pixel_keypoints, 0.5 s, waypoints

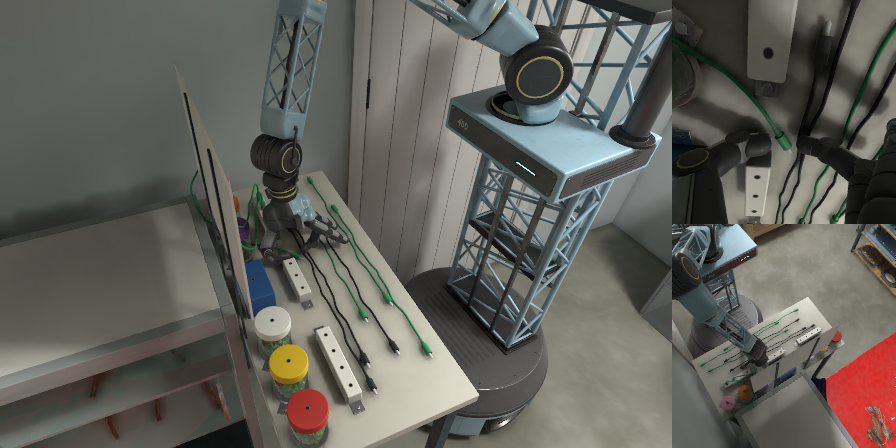R -99 76 1138, 9 79 60, 87 -36 34, 29, tips 0 -27 158, 30 125 157, 0 25 160, -30 123 159. Camera 1678, 1 -74 -67

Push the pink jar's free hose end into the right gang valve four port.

R452487501452550502466541500t500504501i500501500m500495500r500503497
